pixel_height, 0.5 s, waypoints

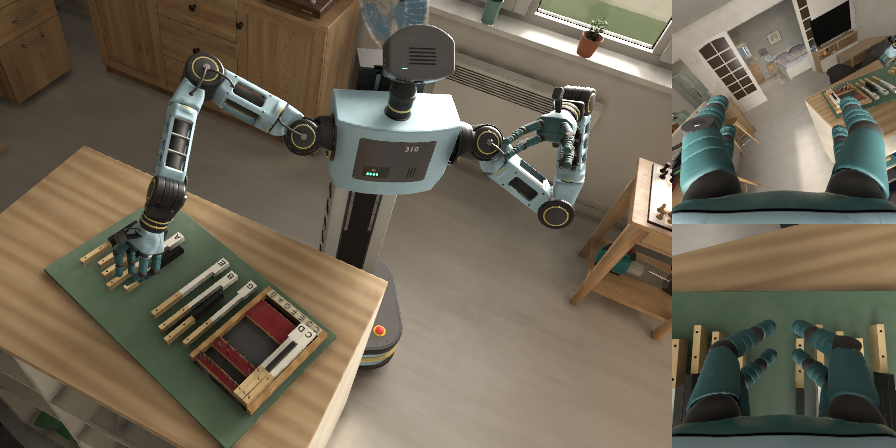R -346 1085 711, -37 82 -45, -77 0 63, 16, tips 19 -16 131, 19 16 131, -19 17 131, -19 -16 131. L 532 744 874, -61 8 -79, -70 42 58, 112, tips 19 66 131, 19 -66 131, -19 -66 131, -19 66 131. Base. Camera 1184, 9 76 64, 99 -12 0

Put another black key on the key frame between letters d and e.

R089243074520500483499t500500500i500500500m500500500r500499500 L536150440500500500500 B500500500
